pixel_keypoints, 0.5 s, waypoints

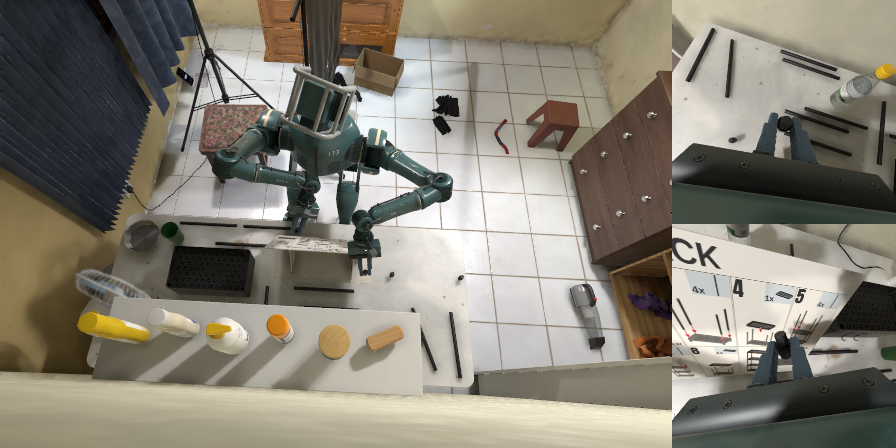R -153 23 1463, -31 81 50, -90 -7 -43, 18. L 104 170 1346, 8 86 50, -100 9 0, 18. Base. Camera 1582, 2 -39 -92

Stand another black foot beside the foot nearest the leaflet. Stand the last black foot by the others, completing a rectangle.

R468469500463508497457507503 L527527500526570500531569500 B466588520
